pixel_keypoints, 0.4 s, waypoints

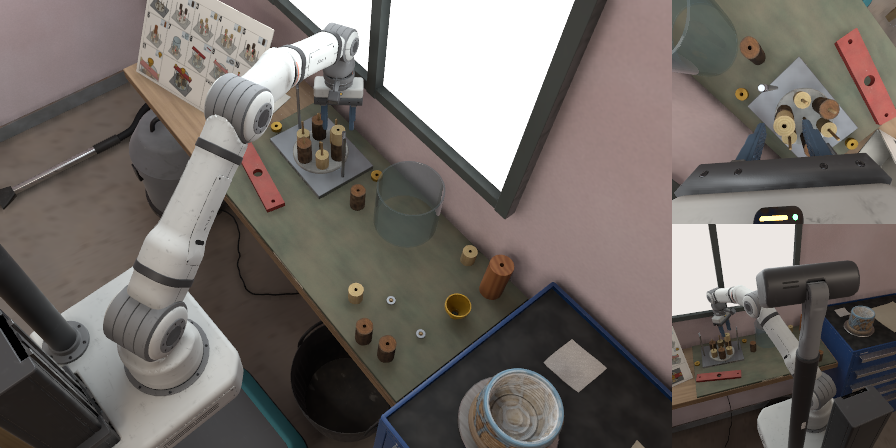R 6 -241 1504, -1 66 75, -100 -3 2, 52. Base. Camera 1285, 0 -55 -84

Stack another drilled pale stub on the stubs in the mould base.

R507302458521366461491365461
